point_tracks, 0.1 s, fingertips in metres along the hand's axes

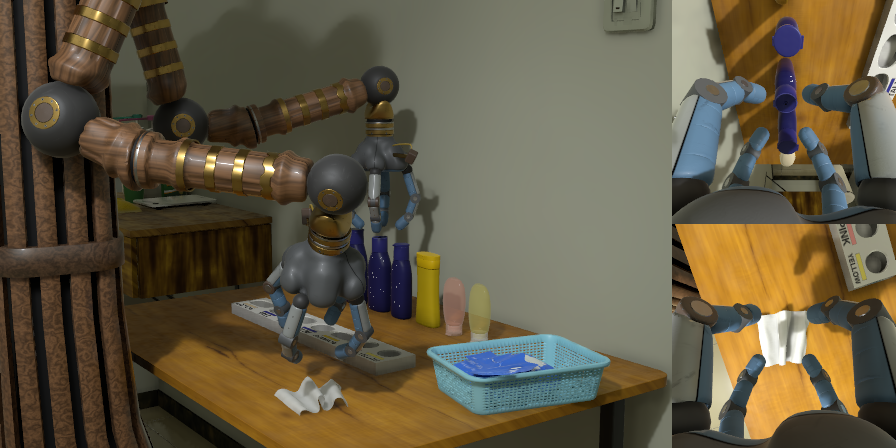R -33 167 1448, -12 78 61, 85 40 -34, 79, tips 0 -49 179, 49 0 179, 0 49 179, -50 0 179. L 92 -6 2004, 1 99 16, -20 16 -97, 65, tips 0 43 179, 42 0 179, 0 -42 179, -42 0 179. Camera 495, -1 -99 -15
0: (322.3, 273.8, 1.374)
1: (286.1, 318.4, 1.465)
2: (340.8, 347.3, 1.431)
3 thumb: (0.000, -0.049, 0.179)
4 index: (0.049, 0.000, 0.179)
5 middle: (0.000, 0.049, 0.179)
6 ring: (-0.050, 0.000, 0.179)
10: (378.7, 163.3, 1.985)
11: (375.6, 223.2, 1.962)
12: (381.9, 217.0, 2.045)
13 thumb: (0.000, 0.043, 0.179)
14 index: (0.042, 0.000, 0.179)
15 middle: (0.000, -0.042, 0.179)
16 ring: (-0.042, 0.000, 0.179)

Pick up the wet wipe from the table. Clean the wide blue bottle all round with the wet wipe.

0: (322.2, 278.5, 1.376)
1: (288.6, 324.2, 1.465)
2: (338.3, 350.7, 1.433)
3 thumb: (0.000, -0.044, 0.179)
4 index: (0.044, 0.000, 0.179)
5 middle: (0.000, 0.044, 0.179)
6 ring: (-0.045, 0.000, 0.179)
10: (378.8, 166.1, 1.985)
11: (376.0, 225.7, 1.967)
12: (381.6, 220.0, 2.041)
13 thumb: (0.000, 0.038, 0.179)
14 index: (0.037, 0.000, 0.179)
15 middle: (0.000, -0.037, 0.179)
16 ring: (-0.037, 0.000, 0.179)
